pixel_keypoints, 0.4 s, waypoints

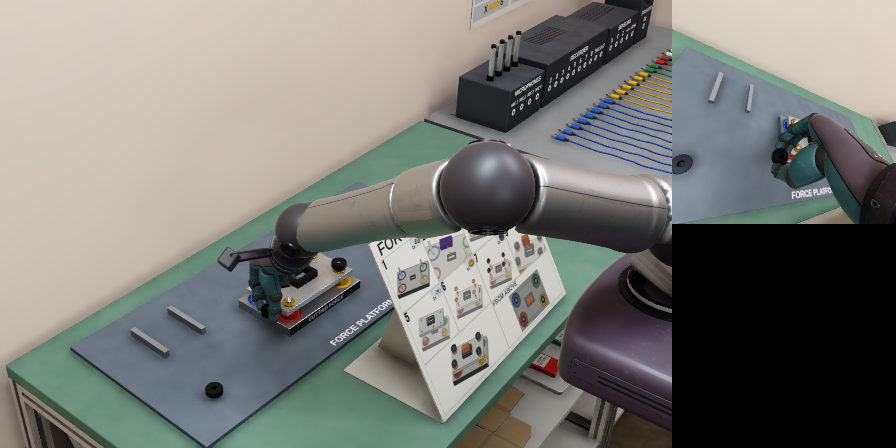R -107 134 1384, 0 85 52, -41 -48 78, 20, tips 15 28 125, 24 63 126, 6 63 125, -10 41 57, -22 41 52. Base. Camera 951, 1 -85 -53

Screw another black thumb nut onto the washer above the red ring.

R450490552456584557447575545t502516495i498490497m500493497r500501499l500501499 B500500500
